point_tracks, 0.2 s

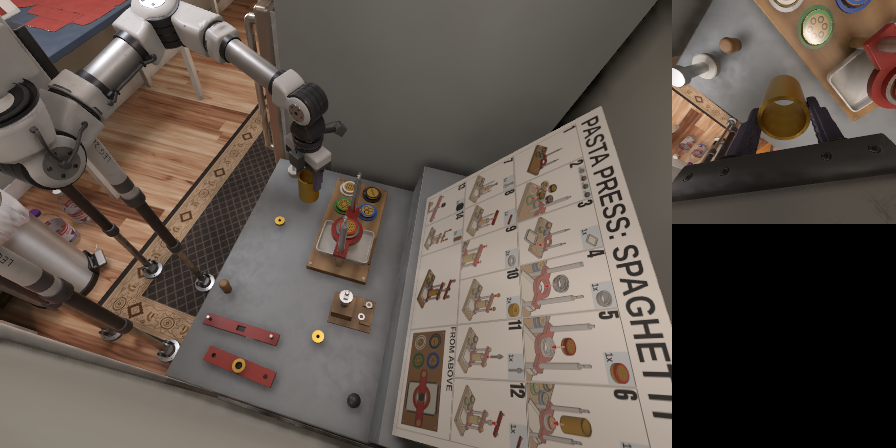R -71 -116 802, -7 54 84, 69 63 -35, 56. Camera 753, 6 -54 -84
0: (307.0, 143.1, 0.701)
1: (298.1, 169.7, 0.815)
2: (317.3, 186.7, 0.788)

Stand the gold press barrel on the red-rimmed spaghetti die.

0: (311.0, 149.8, 0.652)
1: (303.0, 179.0, 0.764)
2: (319.3, 193.5, 0.742)
